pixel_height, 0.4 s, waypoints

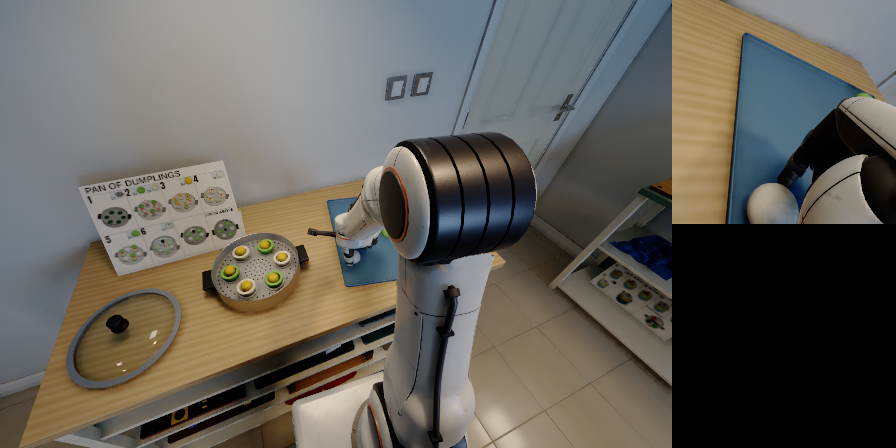R 57 710 583, 0 100 1, 26 -1 97, 30, tips 21 30 177, 21 101 178, 9 62 99, -14 58 88, -31 57 80. Base. Camera 748, 0 70 72, 100 0 0

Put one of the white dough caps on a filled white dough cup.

R344240107499494500485t500504499i500496499m500500499r499501499l500500499 B500500500
